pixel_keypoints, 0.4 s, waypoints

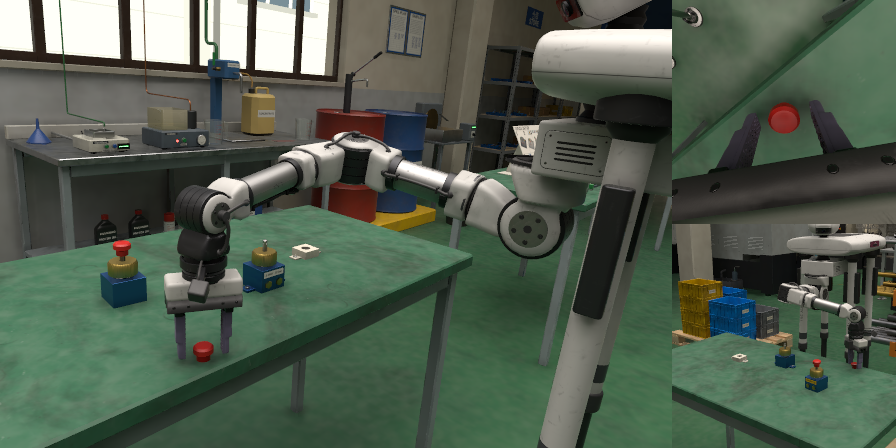R -210 194 801, -7 96 27, -92 4 -39, 56. Base. Camera 446, 8 -96 -28

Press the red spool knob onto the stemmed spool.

R368576501379680491356684510 B500500500
